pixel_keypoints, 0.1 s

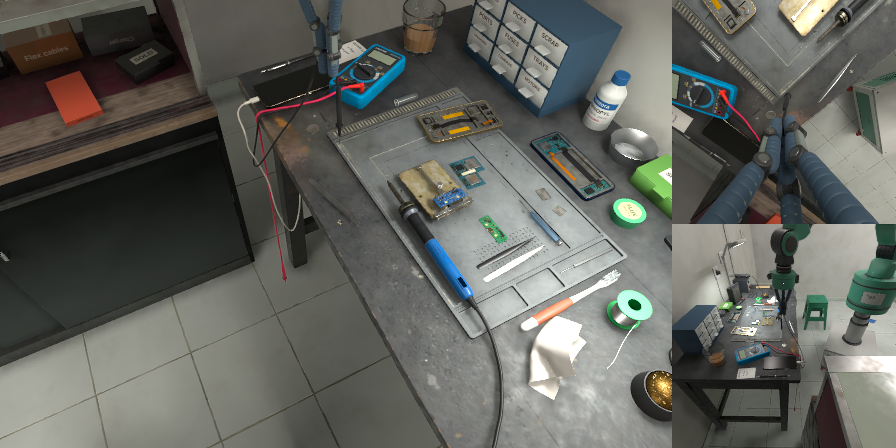R -9 -248 755, 4 60 80, 44 71 -56, 5. Camera 1395, 0 -58 -81

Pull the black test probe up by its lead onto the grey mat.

R530149520524252517530262521
